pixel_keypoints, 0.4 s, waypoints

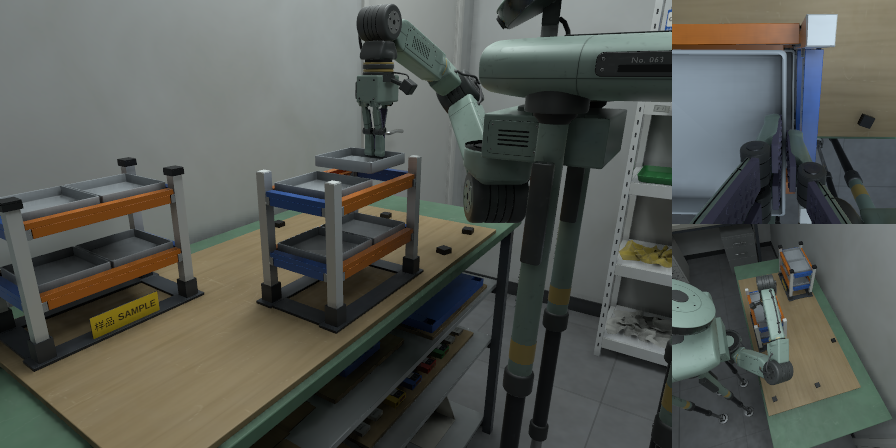R 87 -163 1032, 0 96 29, 61 -24 76, 2. Base. Camera 461, -1 -95 -31

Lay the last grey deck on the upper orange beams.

R544305511541392515544390510 B500500500
